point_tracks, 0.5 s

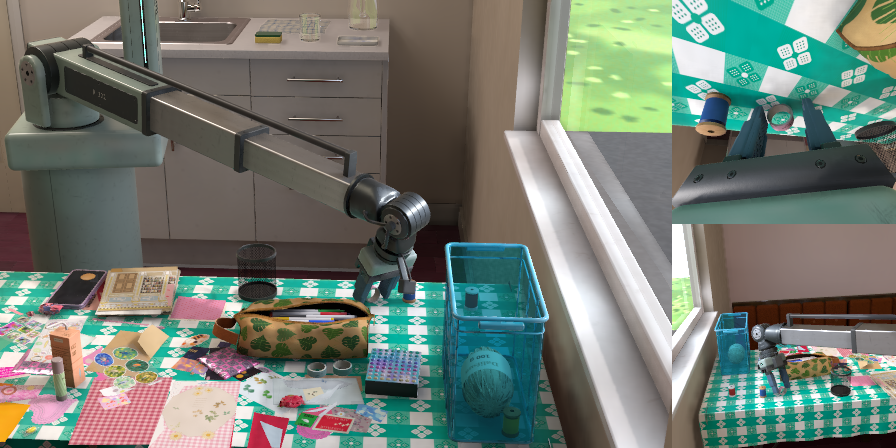R 67 129 1774, -23 66 72, -87 19 -46, 45. Camera 828, 0 -92 -39
0: (388.6, 251.4, 1.688)
1: (385.6, 288.2, 1.789)
2: (356.1, 296.1, 1.759)

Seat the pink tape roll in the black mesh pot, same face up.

0: (390.0, 251.1, 1.690)
1: (386.3, 288.2, 1.790)
2: (358.2, 295.7, 1.762)
